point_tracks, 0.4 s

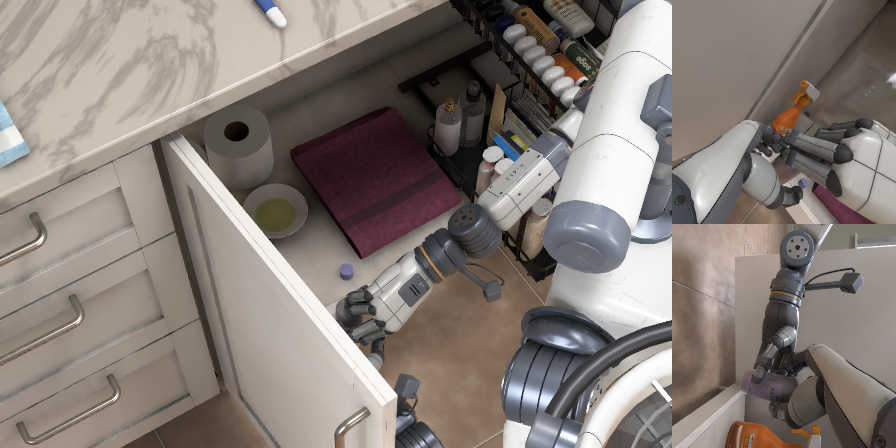R 20 134 1617, -75 20 63, -33 71 -62, 32, tips 15 23 124, 24 71 126, 7 69 125, -10 43 56, -22 42 51. L 19 156 1636, 7 -67 74, 100 5 -5, 59, tips 15 -9 125, 21 -84 126, 4 -84 125, -12 -85 122, -27 -84 110. Camera 1585, -2 -53 -85
0: (415.0, 302.5, 1.541)
1: (354.9, 302.0, 1.633)
2: (343.1, 329.4, 1.601)
3: (0.015, 0.023, 0.124)
4: (0.024, 0.071, 0.126)
5: (0.007, 0.069, 0.125)
6: (-0.010, 0.043, 0.056)
7: (-0.022, 0.042, 0.051)
10: (342.4, 394.1, 1.547)
11: (375.3, 331.6, 1.634)
12: (321.1, 328.5, 1.638)
13: (0.015, -0.009, 0.125)
14: (0.021, -0.084, 0.126)
15: (0.004, -0.084, 0.125)
16: (-0.012, -0.085, 0.122)
17: (-0.027, -0.084, 0.110)

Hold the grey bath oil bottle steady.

0: (415.6, 303.2, 1.545)
1: (354.1, 306.5, 1.632)
2: (345.6, 326.2, 1.609)
3: (0.017, 0.049, 0.116)
4: (0.022, 0.056, 0.122)
5: (0.006, 0.056, 0.121)
6: (-0.011, 0.043, 0.056)
10: (342.4, 394.1, 1.547)
11: (371.1, 331.3, 1.634)
12: (325.2, 328.7, 1.638)
13: (0.015, -0.014, 0.125)
14: (0.021, -0.077, 0.126)
15: (0.004, -0.076, 0.125)
16: (-0.012, -0.077, 0.122)
17: (-0.028, -0.080, 0.110)
